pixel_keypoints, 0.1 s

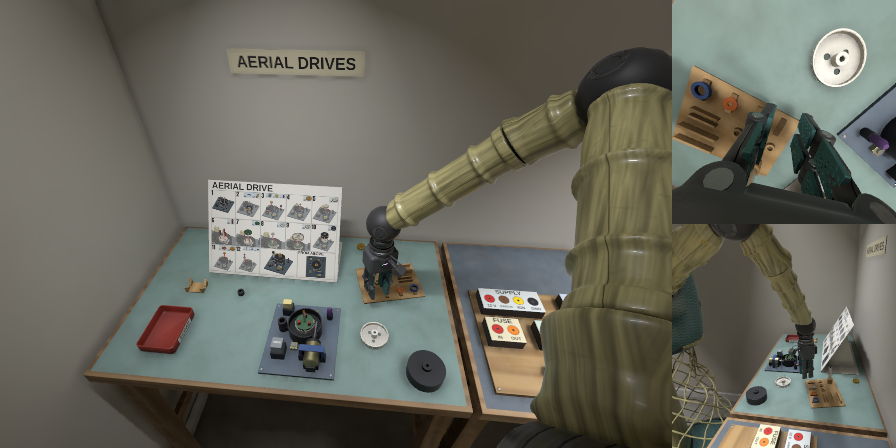R 117 179 947, 0 78 63, -94 22 -27, 32. Base. Head -28 39. Camera 1633, 0 -77 -64

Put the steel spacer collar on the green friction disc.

R552546517555588514539592520 B500500500
